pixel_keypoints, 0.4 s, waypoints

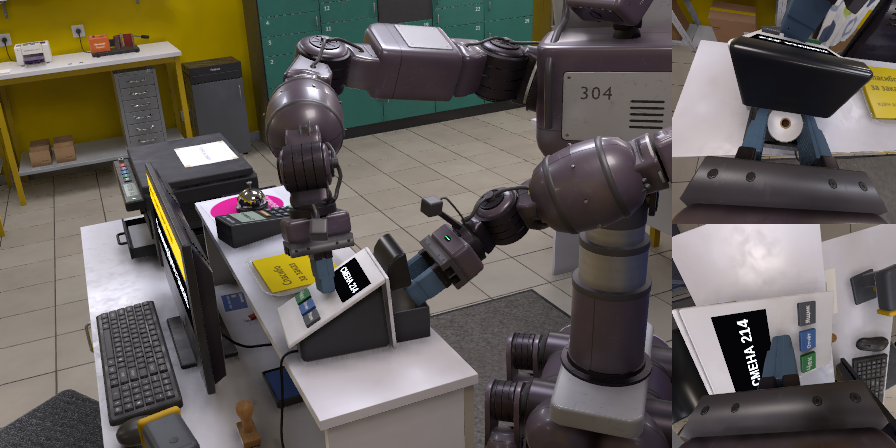R -17 87 1077, 16 98 13, -95 19 -25, 0. L 116 94 1112, -79 61 4, -22 -35 91, 38. Camera 585, -8 -92 -38

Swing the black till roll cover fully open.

R477494510496608510483612510 L643532506571580497582602501
